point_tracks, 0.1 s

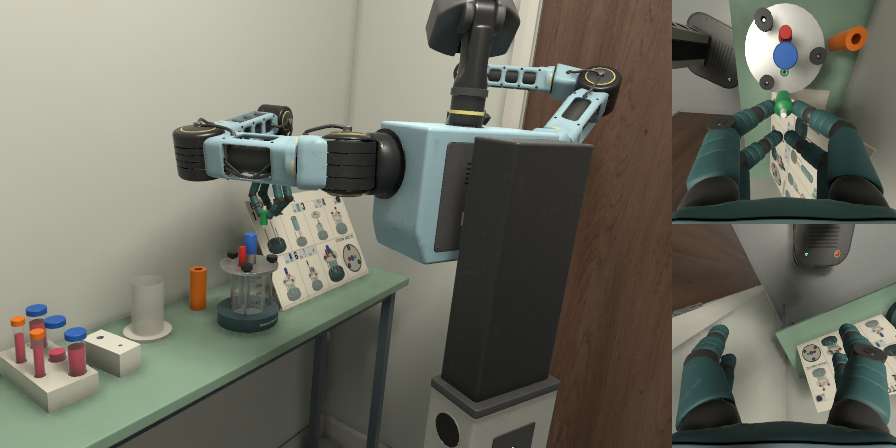R 325 -174 1354, -8 97 24, -86 6 -51, 112, tips 19 -66 131, 19 66 131, -19 66 131, -19 -66 131. L -162 -31 1228, -8 97 24, -85 -20 49, 13, tips 19 14 131, 19 -15 131, -19 -9 128, -19 8 128. Base. Camera 546, 8 -97 -24
0: (461.9, 112.8, 1.325)
1: (473.3, 158.4, 1.387)
2: (437.3, 158.1, 1.320)
3: (0.019, -0.066, 0.131)
4: (0.019, 0.066, 0.131)
5: (-0.019, 0.066, 0.131)
6: (-0.019, -0.066, 0.131)
10: (271.3, 161.2, 1.200)
11: (263.5, 209.0, 1.237)
12: (274.0, 211.4, 1.220)
13: (0.019, 0.014, 0.131)
14: (0.019, -0.015, 0.131)
15: (-0.019, -0.009, 0.128)
16: (-0.019, 0.008, 0.128)
base: (0.000, 0.000, 0.000)

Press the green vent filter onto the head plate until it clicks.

0: (461.7, 112.7, 1.325)
1: (473.0, 158.4, 1.387)
2: (437.0, 158.1, 1.320)
10: (270.5, 178.6, 1.210)
11: (264.9, 225.9, 1.245)
12: (271.2, 227.5, 1.235)
13: (0.019, 0.006, 0.128)
14: (0.019, -0.002, 0.126)
15: (-0.019, -0.004, 0.126)
16: (-0.019, 0.003, 0.126)
